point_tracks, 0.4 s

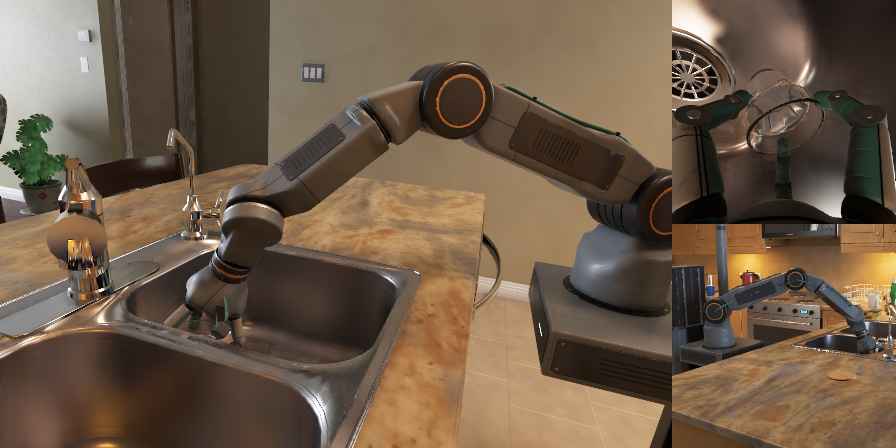R -232 193 685, -47 81 35, -86 -51 3, 77, tips 0 -49 146, 40 22 146, -39 21 146. Camera 1209, 6 -95 -30
0: (219.5, 285.6, 0.643)
1: (217.5, 357.5, 0.683)
2: (166.6, 326.4, 0.686)
3: (0.000, -0.049, 0.146)
4: (0.040, 0.022, 0.146)
5: (-0.039, 0.021, 0.146)

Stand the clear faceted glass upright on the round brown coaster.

0: (223.8, 252.8, 0.626)
1: (218.4, 326.2, 0.666)
2: (174.0, 299.8, 0.669)
3: (0.000, -0.030, 0.143)
4: (0.012, 0.007, 0.137)
5: (-0.011, 0.007, 0.137)
